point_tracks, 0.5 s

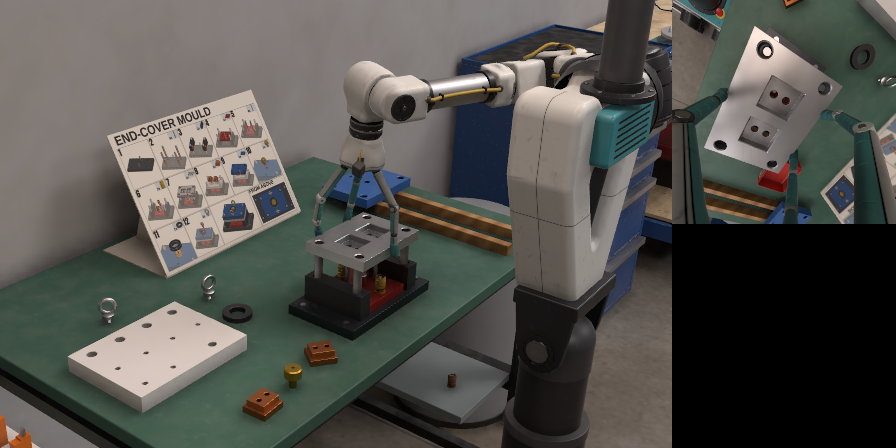R 31 19 1746, -10 88 47, -79 -35 49, 128, tips 0 -93 197, 40 44 203, -40 43 205. Base. Camera 1735, 3 -91 -42
0: (358.8, 175.4, 1.690)
1: (384.0, 247.7, 1.709)
2: (320.4, 219.3, 1.783)
3: (0.000, -0.093, 0.197)
4: (0.040, 0.044, 0.203)
5: (-0.040, 0.043, 0.205)
base: (0.000, 0.000, 0.000)

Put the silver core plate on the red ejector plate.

0: (358.7, 176.6, 1.691)
1: (381.1, 247.4, 1.713)
2: (323.6, 222.2, 1.780)
3: (0.000, -0.043, 0.203)
4: (0.022, 0.003, 0.200)
5: (-0.022, 0.007, 0.203)
